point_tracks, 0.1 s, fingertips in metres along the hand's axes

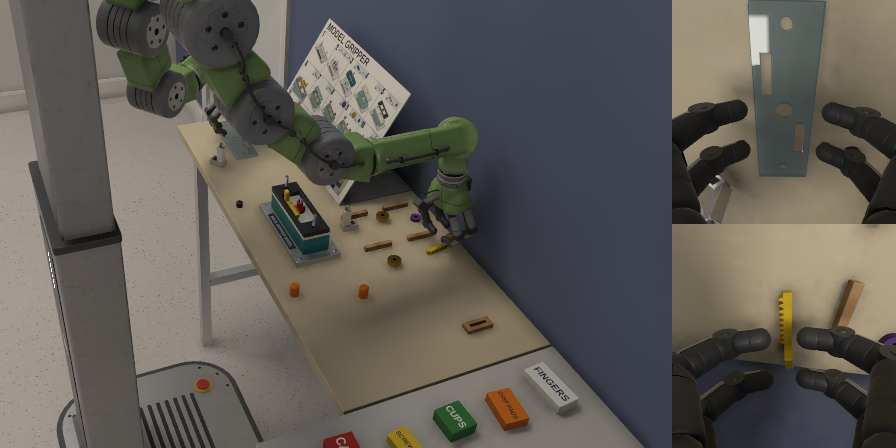R 234 25 1673, 1 76 65, -58 -53 62, 18, tips 18 -17 130, 18 17 131, -18 17 131, -18 -17 130. L -253 -239 1966, -7 79 60, 90 -20 38, 55, tips 18 35 135, 18 -35 136, -18 -35 135, -18 35 135. Base. Camera 1050, 8 -79 -60
0: (449.2, 190.5, 1.595)
1: (450.2, 239.4, 1.661)
2: (438.4, 229.9, 1.685)
3 thumb: (0.018, -0.017, 0.130)
4 index: (0.018, 0.017, 0.131)
5 middle: (-0.018, 0.017, 0.131)
6 ring: (-0.018, -0.017, 0.130)
10: (234.2, 85.0, 1.894)
11: (248.3, 125.6, 1.980)
12: (220.1, 130.3, 1.952)
13 thumb: (0.018, 0.035, 0.135)
14 index: (0.018, -0.035, 0.136)
15 middle: (-0.018, -0.035, 0.135)
16 ring: (-0.018, 0.035, 0.135)
base: (0.000, 0.000, 0.000)

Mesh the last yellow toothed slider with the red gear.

0: (447.5, 194.3, 1.604)
1: (448.4, 242.7, 1.671)
2: (436.8, 233.2, 1.694)
10: (234.2, 85.0, 1.894)
11: (248.5, 125.6, 1.980)
12: (220.0, 130.3, 1.952)
15 middle: (-0.018, -0.036, 0.135)
